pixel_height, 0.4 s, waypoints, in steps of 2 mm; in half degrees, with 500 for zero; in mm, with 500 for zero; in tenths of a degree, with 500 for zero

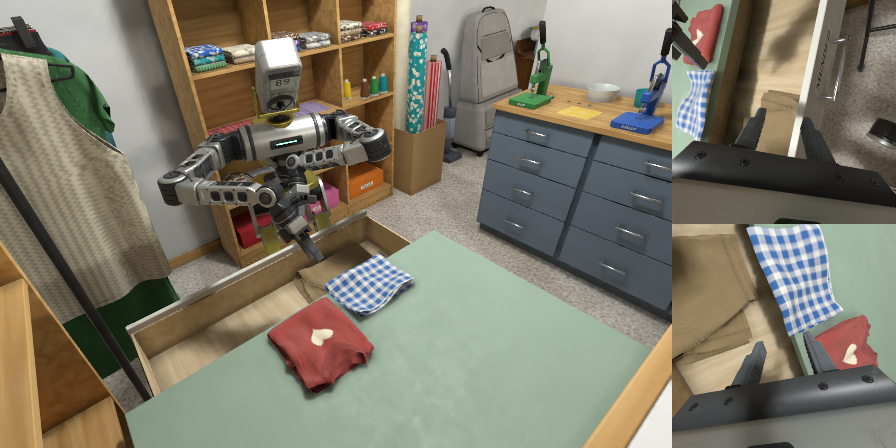R -104 658 799, 50 83 -26, 42 -49 -77, 53. L -177 705 1029, -1 71 -71, -48 62 62, 49. Base. Camera 1523, -4 57 82, 100 7 0

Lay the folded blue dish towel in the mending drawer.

R317263420494488497504 L319226416502498498503 B501500500
